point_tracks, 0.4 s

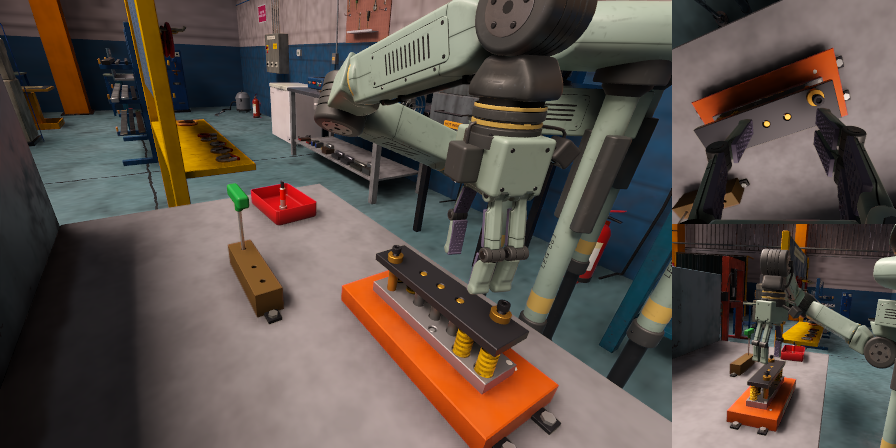R 159 41 384, -3 89 45, 16 44 -88, 68. Base. Camera 364, 3 -89 -45
0: (495.5, 157.4, 0.331)
1: (452.3, 239.6, 0.423)
2: (492.1, 280.3, 0.346)
base: (0.000, 0.000, 0.000)

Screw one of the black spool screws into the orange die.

0: (524.3, 157.1, 0.311)
1: (452.7, 251.6, 0.384)
2: (537.6, 275.9, 0.345)
